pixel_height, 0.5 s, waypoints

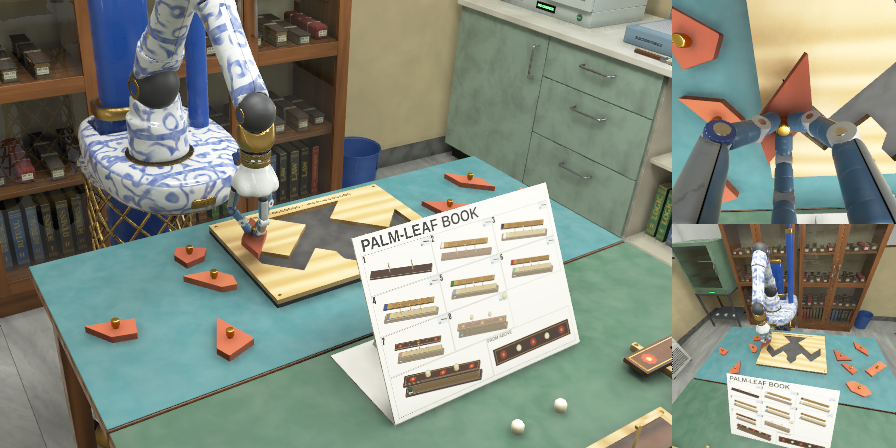R -131 760 1300, -2 100 3, 100 2 -2, 8, tips 0 -13 146, 10 6 146, -11 6 146. Base. Camera 849, 2 50 87, 100 -4 0

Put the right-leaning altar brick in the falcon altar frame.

R299227077502511501499t500517490i476488483m524487483 B500500500
